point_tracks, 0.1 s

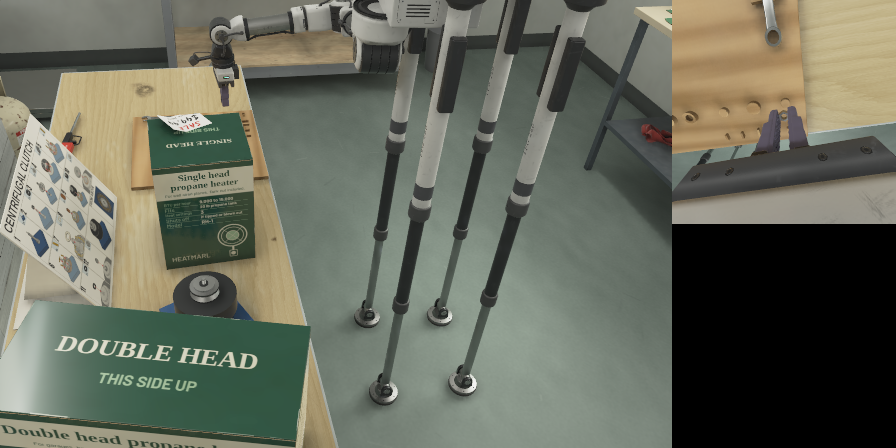R -344 -382 1932, -6 76 64, -29 -63 72, 12. Base. Camera 1035, 6 -77 -64
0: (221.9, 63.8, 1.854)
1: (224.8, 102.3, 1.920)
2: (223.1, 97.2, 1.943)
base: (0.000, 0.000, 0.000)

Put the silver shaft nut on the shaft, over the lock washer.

0: (220.9, 52.2, 1.816)
1: (224.0, 90.9, 1.887)
2: (222.0, 87.9, 1.900)
